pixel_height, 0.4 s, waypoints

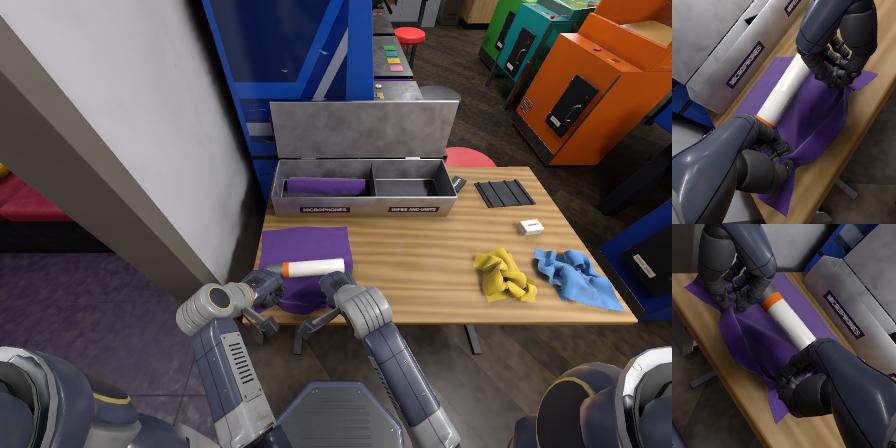R -10 638 245, 0 100 0, -42 0 91, 0, tips 14 49 120, 20 58 126, 4 52 123, -12 50 121, -28 52 110. L -158 638 249, 0 100 0, -42 0 -91, 0, tips 17 -47 121, 22 -58 126, 5 -54 125, -12 -51 121, -28 -53 110. Base. Head 0 52. Camera 659, 0 79 61, 100 0 0

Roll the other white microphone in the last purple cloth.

R331305021500500500500t503513494i500483493m500498499r500500500l500501500 L273303022500500500500t501485493i498516494m500504498r500499500l500500500 B500500500
